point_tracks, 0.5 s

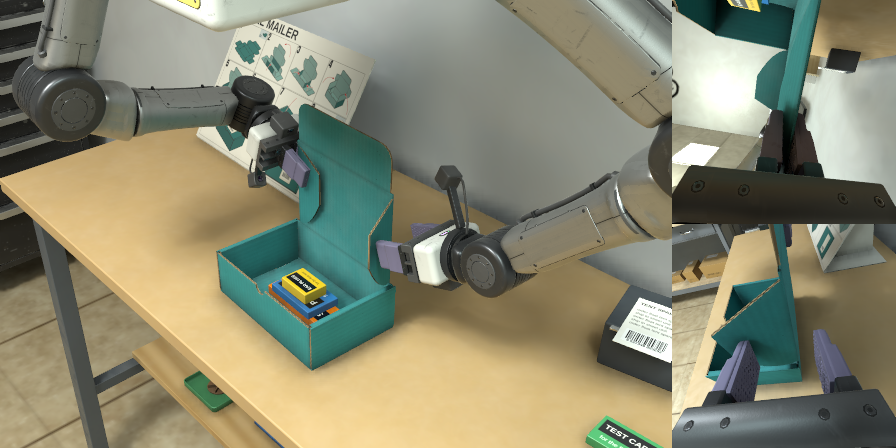R 94 30 1098, -61 -9 79, 76 -35 55, 57. L -46 -81 1246, 58 68 -45, 79 -33 52, 8. Base. Camera 773, 0 -85 -53
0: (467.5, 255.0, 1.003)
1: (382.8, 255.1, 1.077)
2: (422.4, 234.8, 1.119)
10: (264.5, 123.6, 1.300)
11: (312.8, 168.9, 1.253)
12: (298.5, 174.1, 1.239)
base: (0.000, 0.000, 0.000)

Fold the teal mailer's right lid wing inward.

0: (443.3, 242.1, 1.027)
1: (365.2, 241.4, 1.104)
2: (399.2, 224.9, 1.140)
10: (264.4, 124.2, 1.299)
11: (312.4, 169.8, 1.252)
12: (299.5, 174.6, 1.239)
